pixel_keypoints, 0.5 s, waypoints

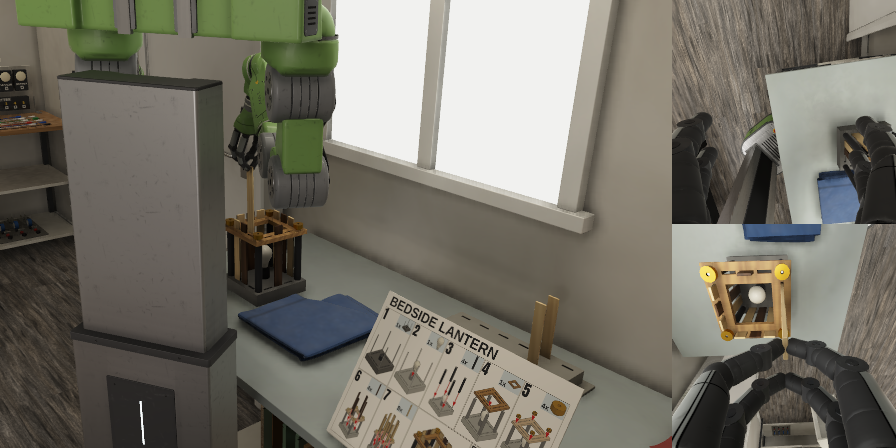R -232 -160 1711, -21 84 49, -75 18 -63, 0, tips 18 -5 146, 18 9 146, -18 6 146, -18 -4 146. L -554 -158 1796, -3 94 34, 85 -15 50, 126, tips 18 74 147, 18 -74 147, -18 -74 147, -18 74 147. Base. Camera 826, 4 -94 -34

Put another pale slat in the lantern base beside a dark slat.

R417352501414413502407415502t500525484i500464476m500467477r500534475 L294347500 B500500500
